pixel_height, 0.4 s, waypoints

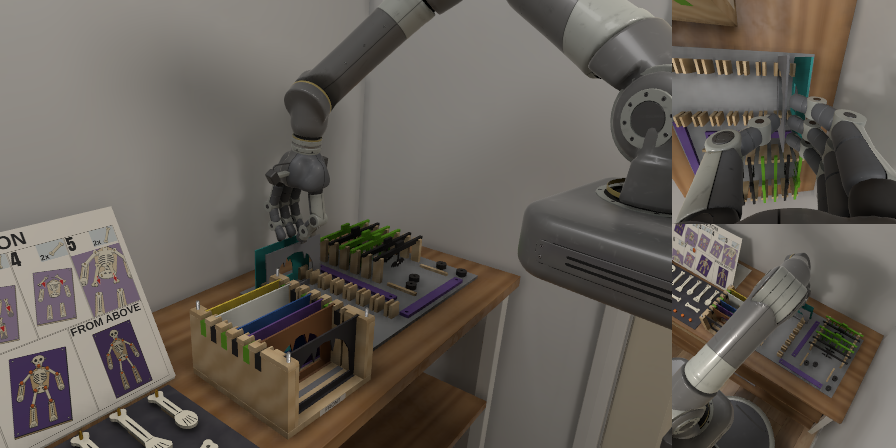R -68 408 1061, -10 99 8, -76 -12 64, 9, tips 0 -17 176, 30 15 178, 0 15 178, -30 14 179. Base. Camera 559, 1 35 94, 100 -4 0

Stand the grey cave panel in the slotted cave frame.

R294233140500500499501t500500500i500499500m500499500r500499500 B500500500
